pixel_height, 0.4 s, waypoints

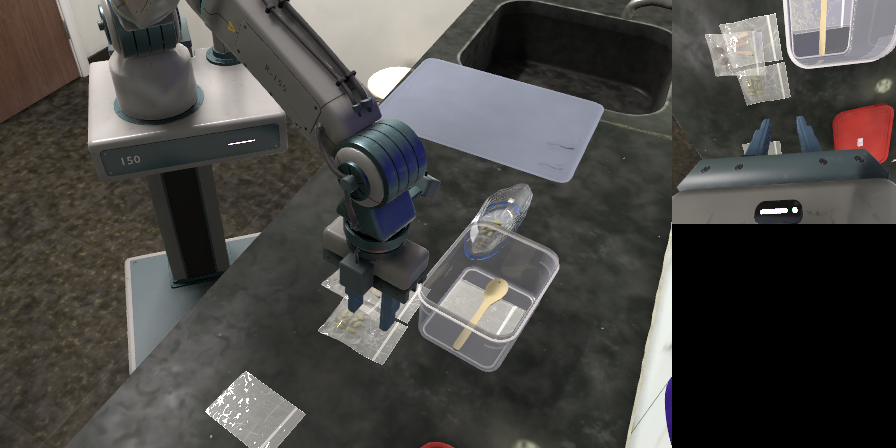R 45 577 453, 1 100 -1, 79 -1 -61, 36. Camera 695, 0 69 72, 100 0 0

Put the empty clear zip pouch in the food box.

R251377078500501501500
